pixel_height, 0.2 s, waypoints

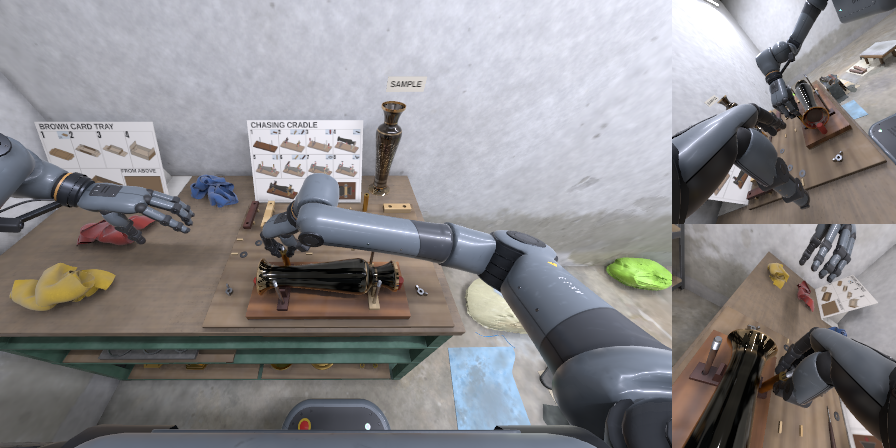R -135 471 340, 1 100 1, -97 1 26, 8, tips 16 33 123, 24 58 124, 6 56 124, -14 43 56. L -387 377 327, 25 97 4, -95 26 -17, 96, tips 17 10 123, 29 -103 125, 6 -104 125, -18 -103 121. Base. Head 0 47. Camera 601, 0 73 68, 100 0 0

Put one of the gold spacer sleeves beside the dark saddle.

R283252124500500501492t503516495i499489496m500493496r500500500 L162230224t500500500i500500500m500500500r500500500 B501500500
